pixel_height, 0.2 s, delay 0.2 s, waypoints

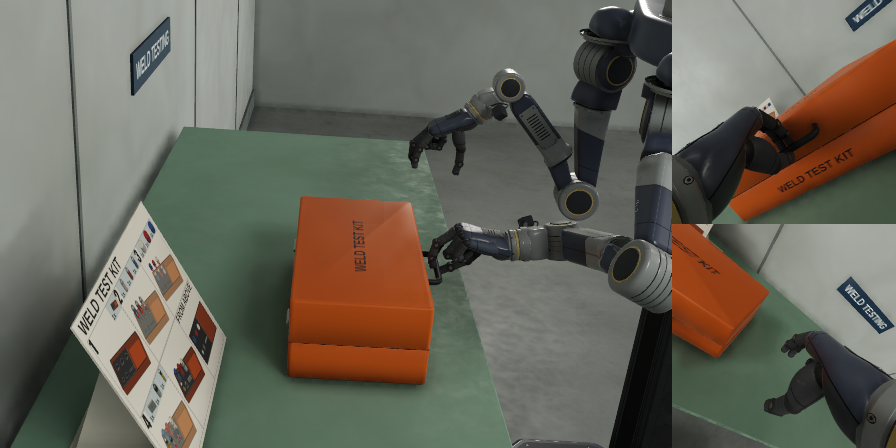R 268 635 1819, -14 99 0, -99 -14 -1, 80, tips 15 -1 124, 24 94 125, 6 94 125, -10 40 66, -22 39 59. L 246 717 1480, -68 73 0, 73 68 -1, 7, tips 15 -35 125, 24 -57 125, 6 -57 124, -11 -43 56, -22 -42 51. Base. Camera 837, 3 40 92, 100 -7 0

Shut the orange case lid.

R434164203t500500500i500500500m500500500r500500500l501500499 L437265118500500499493t500497499i500501499m500501499r500500500l501501499 B500500500
